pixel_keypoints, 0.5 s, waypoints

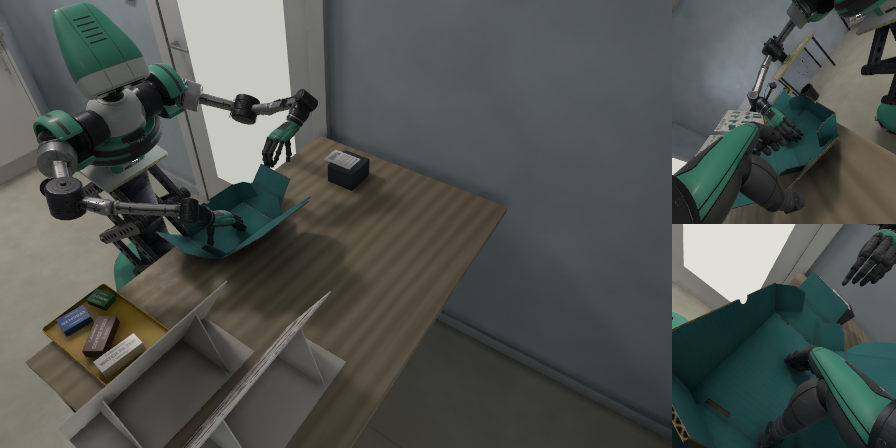R -367 41 1558, 2 73 69, 58 -57 59, 96, tips 15 -12 123, 21 106 124, 4 107 125, -12 107 121, -28 105 102. L -198 -216 1618, -6 90 43, 73 -25 63, 72, tips 15 -3 125, 21 -91 126, 4 -91 125, -12 -90 122, -28 -92 108. Base. Camera 1931, -1 -73 -69

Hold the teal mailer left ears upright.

R381476501375533500400503501t500500500i500500500m499497501r500499500l500500501 L444359491452411482432413490t500493500i500508500m500510500r500509500l500506500 B500500500
